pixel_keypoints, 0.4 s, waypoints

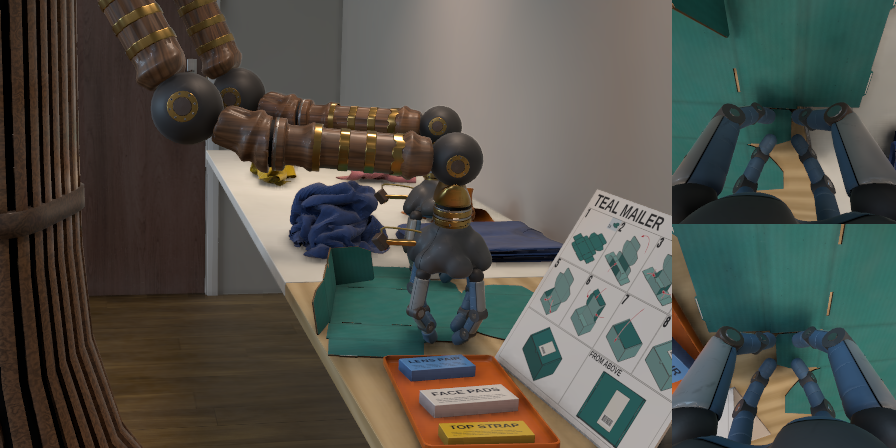R 174 167 1682, -3 94 34, 74 -21 63, 40, tips 0 -30 178, 30 0 179, 0 29 178, -30 0 179. L 191 94 2040, -4 100 7, -67 -8 74, 40, tips 0 29 178, 30 0 179, 0 -30 179, -30 0 178. Base. Camera 1323, 3 -98 -20

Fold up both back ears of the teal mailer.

R611547506593656506620640507t500500501i500500500m500500500r500501500 L600479496587568493607572495t500501501i500500500m500501499r500500501 B500500500
